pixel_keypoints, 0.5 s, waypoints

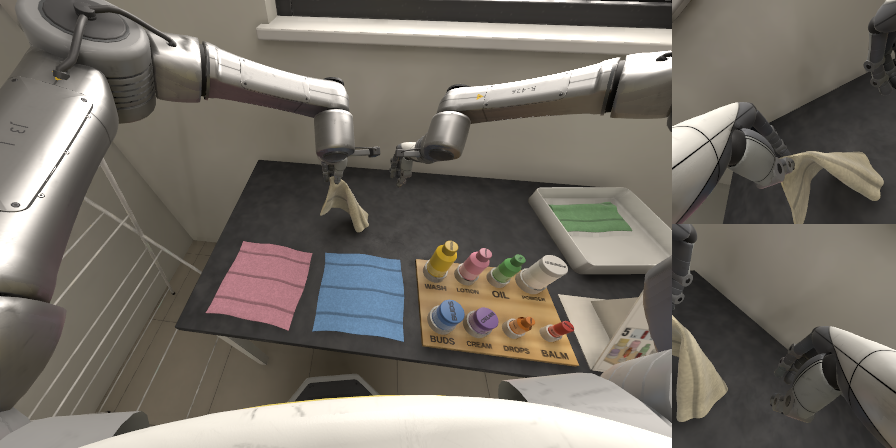R 183 -136 730, -8 61 79, -9 -79 60, 22, tips 15 31 134, 25 70 135, 6 70 135, -11 70 132. L 1 -129 705, 0 61 79, 11 79 -61, 0, tips 18 -46 132, 18 -62 135, 6 -61 135, -11 -56 132. Base. Head -4 52. Camera 693, 0 -61 -79

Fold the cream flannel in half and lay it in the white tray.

R583376473565438472563419480t499497501i500504500m500503500r500504500 L499362472500423476499416476t503473487i504521491m500509496r500500500 B500501500
